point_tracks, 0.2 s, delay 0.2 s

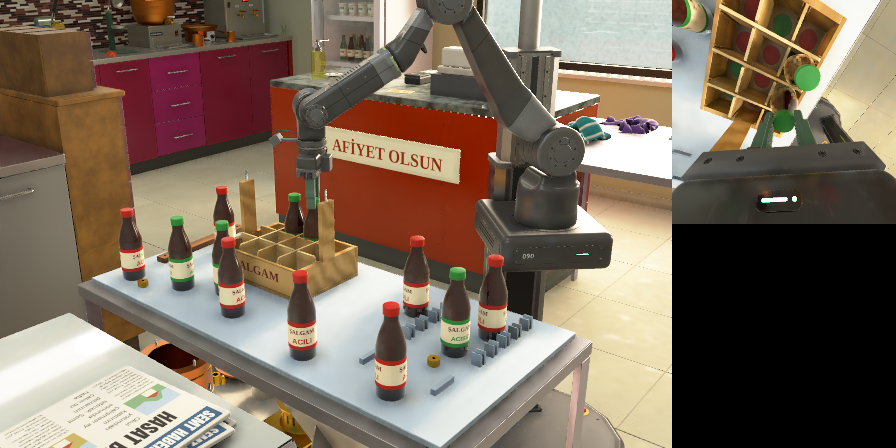R -54 -53 1724, 2 94 34, 21 -34 92, 28. Base. Camera 724, -2 -94 -34
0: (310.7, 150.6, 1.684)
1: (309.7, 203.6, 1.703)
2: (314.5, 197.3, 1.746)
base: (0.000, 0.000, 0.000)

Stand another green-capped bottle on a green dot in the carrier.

0: (310.9, 151.8, 1.685)
1: (309.2, 205.7, 1.697)
2: (315.5, 197.4, 1.754)
